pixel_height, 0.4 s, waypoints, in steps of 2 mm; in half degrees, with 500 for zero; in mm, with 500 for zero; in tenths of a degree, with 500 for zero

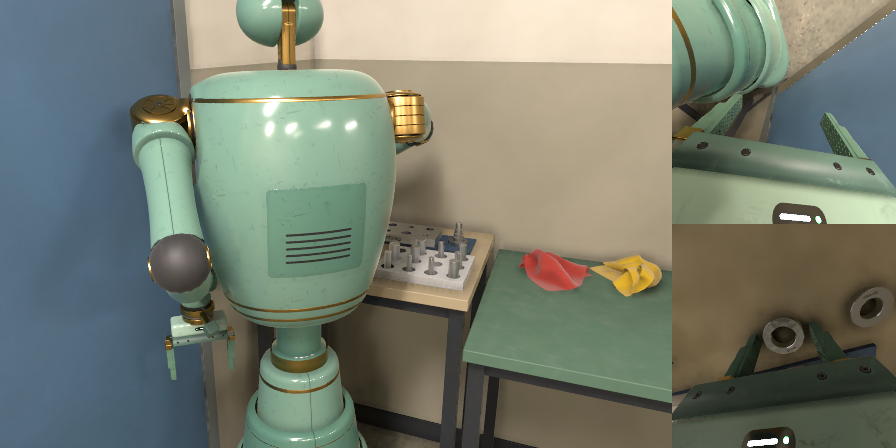R -8 583 1613, 0 100 0, -88 0 47, 68. L -287 673 1049, 0 100 0, -95 0 -31, 110. Base. Camera 1448, 0 31 95, 100 0 0

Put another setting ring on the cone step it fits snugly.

R333238432500500500447
